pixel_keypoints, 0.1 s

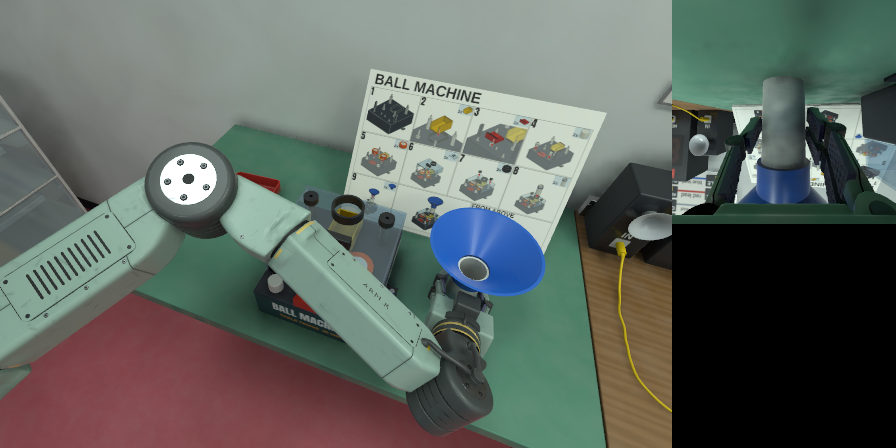R 218 109 585, 39 -31 87, -90 -35 27, 56. Base. Camera 556, 3 -67 -75

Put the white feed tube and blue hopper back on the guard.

R619652500634599509614587491 B500500500
